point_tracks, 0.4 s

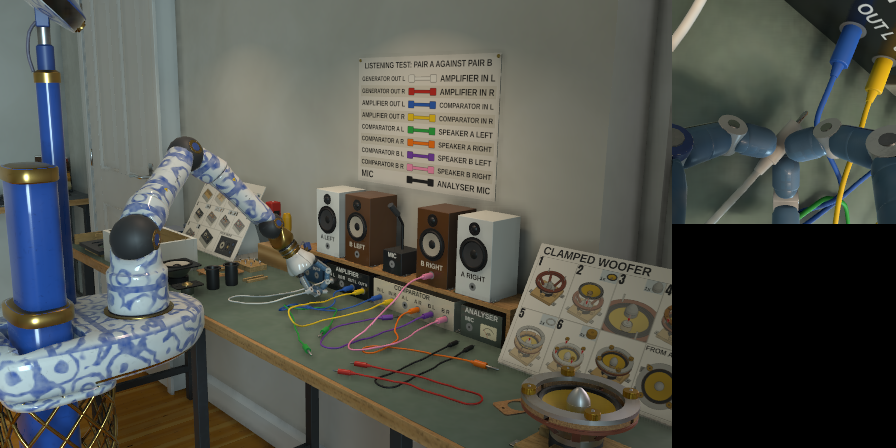R -42 200 2079, 57 77 27, 56 -13 -81, 8, tips 0 -14 133, 8 5 132, -10 7 133. Base. Camera 642, 0 -98 -20
0: (297.3, 259.5, 2.046)
1: (318.3, 290.3, 2.090)
2: (323.5, 289.8, 2.067)
3: (0.000, -0.014, 0.133)
4: (0.008, 0.005, 0.132)
5: (-0.010, 0.007, 0.133)
base: (0.000, 0.000, 0.000)

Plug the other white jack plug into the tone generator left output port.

0: (277.3, 243.0, 2.053)
1: (299.5, 272.6, 2.102)
2: (303.5, 271.9, 2.087)
3: (0.000, -0.011, 0.130)
4: (0.009, 0.005, 0.132)
5: (-0.007, 0.002, 0.130)
